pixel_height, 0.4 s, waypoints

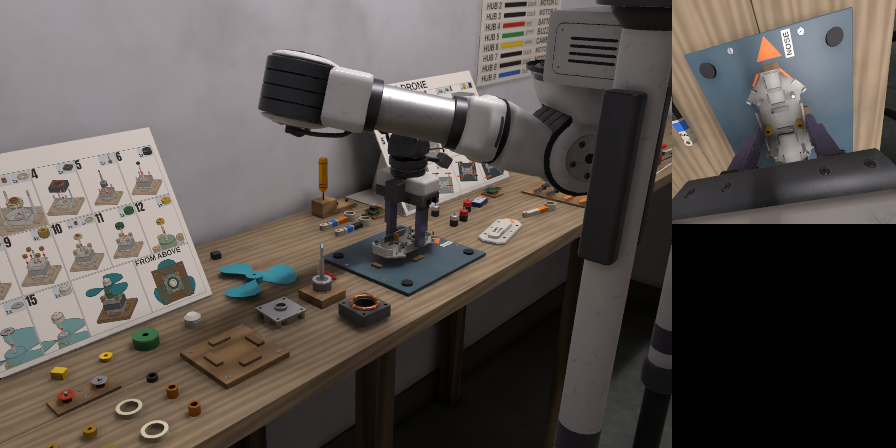R 128 456 1119, 0 100 0, 71 0 -71, 57. Base. Camera 504, 0 36 93, 100 0 0

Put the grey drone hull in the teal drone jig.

R403237042500500500494
